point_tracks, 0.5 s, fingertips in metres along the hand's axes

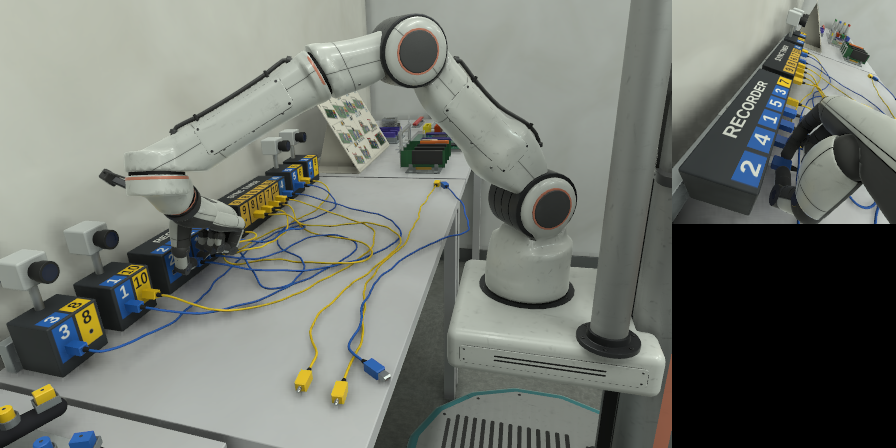R -272 81 951, -19 84 51, 42 -40 81, 2, tips 23 50 155, 25 82 157, 9 64 89, -15 61 79, -31 59 72. Base. Camera 429, -8 -93 -36
0: (199.6, 212.1, 0.889)
1: (193.2, 266.7, 0.942)
2: (200.6, 261.3, 0.960)
3 thumb: (0.023, 0.050, 0.155)
4 index: (0.025, 0.082, 0.157)
5 middle: (0.009, 0.064, 0.089)
6 ring: (-0.015, 0.061, 0.079)
7 little: (-0.031, 0.059, 0.072)
base: (0.000, 0.000, 0.000)

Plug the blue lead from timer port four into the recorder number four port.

0: (211.1, 215.7, 0.881)
1: (200.4, 270.3, 0.931)
2: (209.1, 262.7, 0.956)
3 thumb: (0.024, 0.045, 0.155)
4 index: (0.025, 0.087, 0.157)
7 little: (-0.030, 0.059, 0.073)
